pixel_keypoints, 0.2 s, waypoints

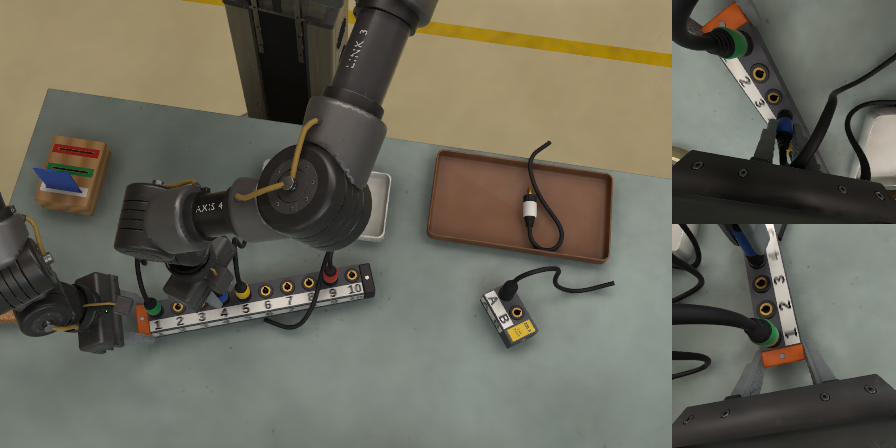R -306 154 1285, 49 23 84, 18 92 -36, 50. L -180 107 1250, 16 43 89, 48 -82 31, 20. Base. Camera 1274, 0 -36 -93

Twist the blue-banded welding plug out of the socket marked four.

R251628500306617498309671501 L357569496383592498384611502 B500500500
